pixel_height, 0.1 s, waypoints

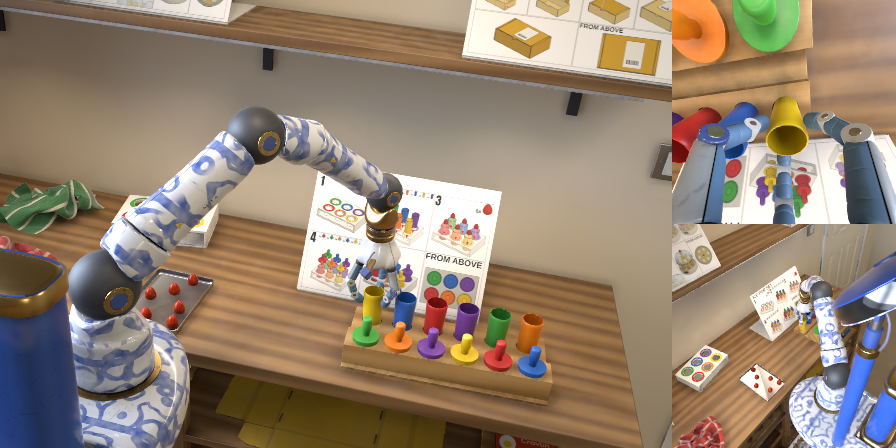R 154 871 1285, 5 100 4, -65 0 76, 42, tips 0 -27 147, 29 17 147, -22 13 147. Base. Camera 957, 4 48 88, 100 -8 0

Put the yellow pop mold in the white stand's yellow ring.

R374283110500500500483t500508498i491495497m507496497 B500500501
